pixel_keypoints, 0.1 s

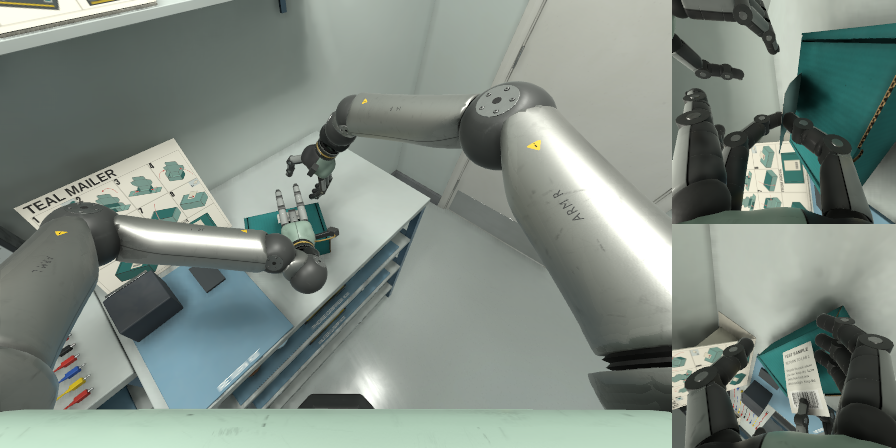R -96 -124 792, -47 39 79, 81 54 22, 70, tips 0 -44 145, 23 43 147, 0 43 146, -23 43 147. L -116 -13 730, -26 -48 84, 9 85 51, 0, tips 0 7 143, 23 -87 141, 0 -6 146, -23 -78 145. Base. Head 0 52. Camera 1560, 0 -61 -79

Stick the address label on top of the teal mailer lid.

R483403508452428500476449505t500500500i500500500m500500500r500500500 L464535507458505509457491503t500491496i500499500m500518490 B500500500
